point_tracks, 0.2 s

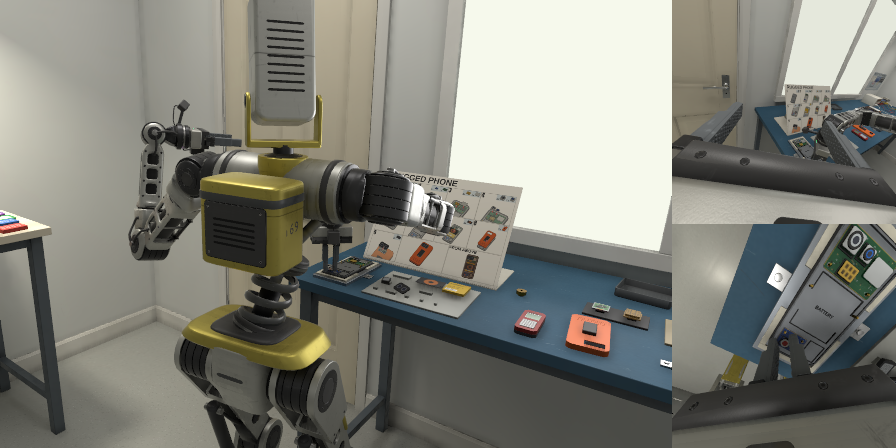R -17 118 1369, -4 96 26, 98 -1 18, 16. L -294 -237 1374, 90 0 43, 41 26 -87, 110. Base. Camera 500, 4 -97 -26
0: (330.5, 224.0, 1.338)
1: (322.9, 265.2, 1.365)
2: (335.3, 264.9, 1.372)
10: (187.1, 136.2, 1.323)
11: (236.4, 141.9, 1.317)
12: (226.1, 136.8, 1.431)
base: (0.000, 0.000, 0.000)

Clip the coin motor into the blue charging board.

0: (330.8, 221.5, 1.336)
1: (323.1, 262.9, 1.364)
2: (335.5, 262.5, 1.370)
10: (187.2, 136.3, 1.323)
11: (236.5, 142.0, 1.317)
12: (226.1, 136.8, 1.431)
